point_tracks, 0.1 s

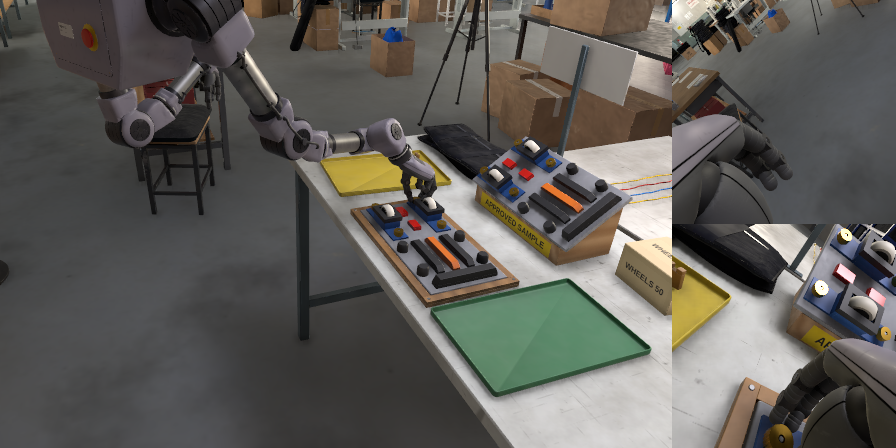R 223 -78 1584, -2 85 52, 98 -8 17, 20, tips 6 30 123, 22 63 125, 5 66 126, -12 43 56, -28 40 51. L -377 -376 1728, -2 86 50, -5 50 -86, 60, tips 15 -9 124, 24 -84 125, 5 -84 125, -11 -40 66, -27 -38 60. Base. Camera 773, 2 -86 -50
0: (419.2, 155.6, 1.521)
1: (408.3, 195.4, 1.581)
2: (421.8, 194.4, 1.587)
3: (0.006, 0.030, 0.123)
4: (0.022, 0.063, 0.125)
5: (0.005, 0.066, 0.126)
6: (-0.012, 0.043, 0.056)
7: (-0.028, 0.040, 0.051)
10: (207.7, 59.8, 1.668)
11: (208.0, 103.8, 1.694)
12: (214.2, 95.6, 1.763)
13: (0.015, -0.009, 0.124)
14: (0.024, -0.084, 0.125)
15: (0.005, -0.084, 0.125)
16: (-0.011, -0.040, 0.066)
17: (-0.027, -0.038, 0.060)
base: (0.000, 0.000, 0.000)

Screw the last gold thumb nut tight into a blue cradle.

0: (418.7, 146.3, 1.504)
1: (407.0, 187.0, 1.563)
2: (422.2, 185.9, 1.570)
3: (0.007, 0.026, 0.123)
4: (0.022, 0.067, 0.124)
5: (0.005, 0.070, 0.125)
10: (207.7, 59.9, 1.668)
11: (208.1, 103.8, 1.693)
12: (214.2, 95.6, 1.762)
15: (0.005, -0.085, 0.125)
16: (-0.011, -0.040, 0.065)
